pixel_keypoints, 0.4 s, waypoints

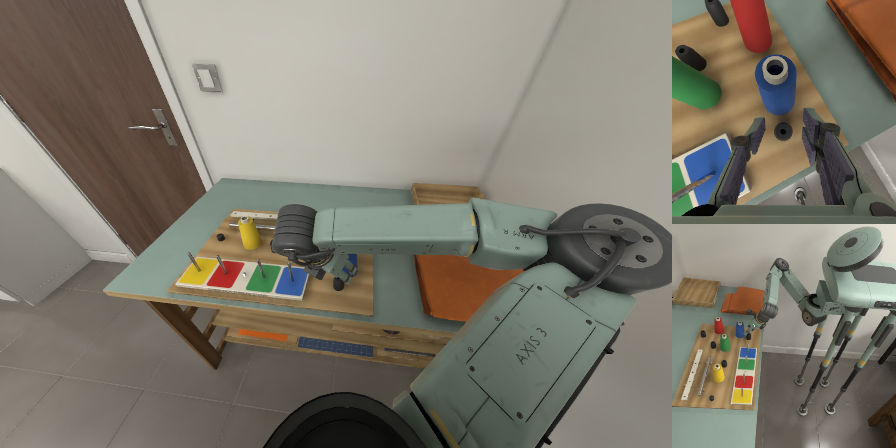R 8 113 565, 28 41 87, 82 36 -44, 48. Base. Camera 1311, 0 -77 -64

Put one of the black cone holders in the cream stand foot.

R488566561492573549513590552 B500500500
